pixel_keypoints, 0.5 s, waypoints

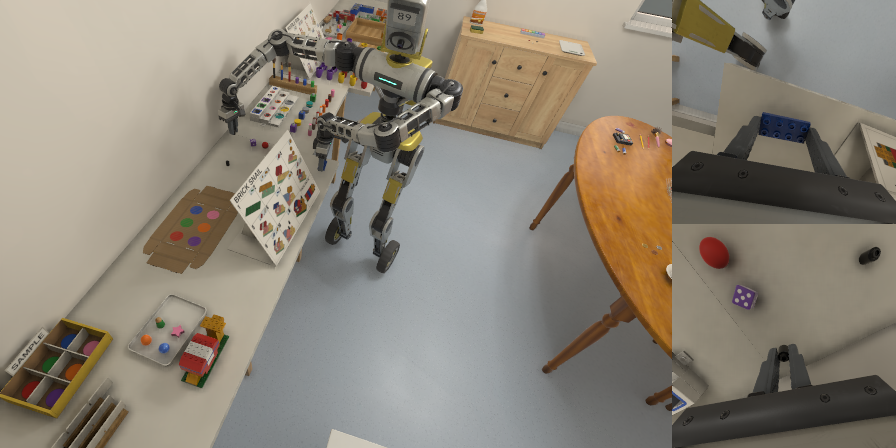R -465 -424 1738, -10 67 73, -55 58 -60, 14. L -59 -263 1664, -10 67 74, -18 72 -67, 63. Base. Camera 1892, 10 -67 -74

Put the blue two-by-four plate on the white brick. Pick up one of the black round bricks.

R392278430396317431393320436 L488359419485404426487389422 B500500500
